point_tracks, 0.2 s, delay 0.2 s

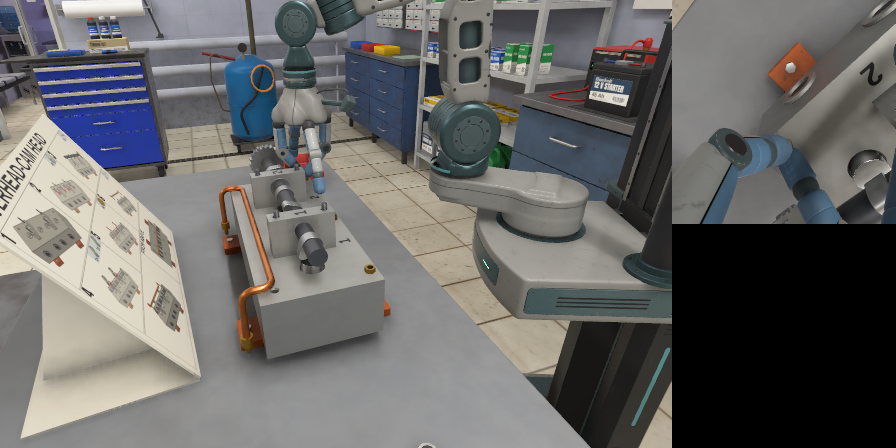R -61 -108 827, 2 89 46, -95 16 -26, 0, tips 0 -5 157, 105 0 151, 0 7 157, -105 0 151. Base. Camera 413, -3 -88 -47
0: (300.5, 106.8, 0.772)
1: (309.0, 167.7, 0.830)
2: (299.2, 168.9, 0.825)
3: (0.000, -0.005, 0.157)
4: (0.105, 0.000, 0.151)
5: (0.000, 0.007, 0.157)
6: (-0.105, 0.000, 0.151)
base: (0.000, 0.000, 0.000)

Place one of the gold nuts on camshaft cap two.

0: (297.9, 74.5, 0.743)
1: (306.6, 139.6, 0.803)
2: (296.6, 140.8, 0.797)
3: (0.000, 0.027, 0.130)
4: (0.097, 0.000, 0.156)
5: (0.000, -0.038, 0.113)
6: (-0.097, 0.000, 0.156)
